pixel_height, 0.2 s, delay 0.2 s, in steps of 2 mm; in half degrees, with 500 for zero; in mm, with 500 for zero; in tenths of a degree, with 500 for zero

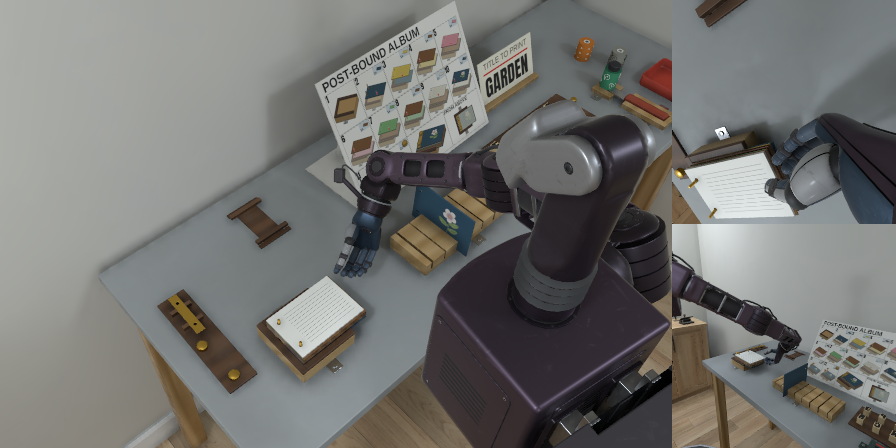R 7 1019 754, -42 21 -88, -1 97 24, 14, tips 13 26 104, 19 53 105, 4 53 105, -10 52 102, -23 54 92. Base. Camera 1895, 0 77 64, 100 0 0

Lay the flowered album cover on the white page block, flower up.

R345260441530506516501t500499500i499499500m499500500r499502500l500501500 B500500500
